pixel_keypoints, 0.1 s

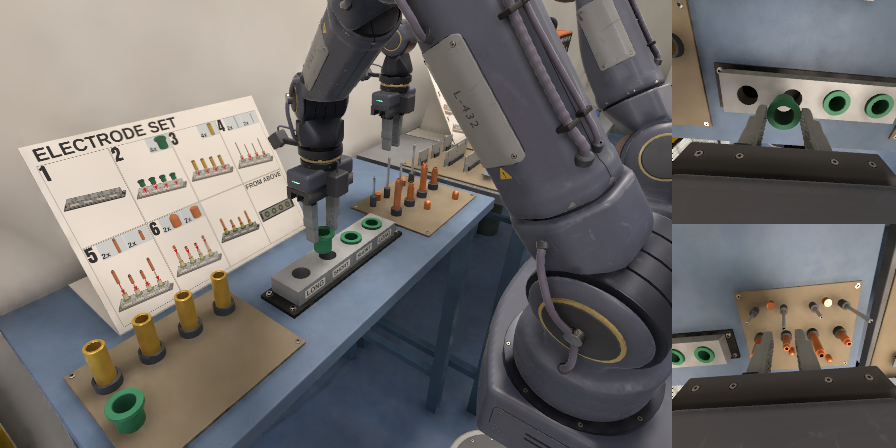R 128 -189 936, 0 87 50, 63 -39 67, 26. L -23 8 692, 0 87 50, 64 -39 67, 41. Base. Camera 448, 0 -86 -50

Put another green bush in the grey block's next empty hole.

R557299500 L489404513499494506481509518 B500500500
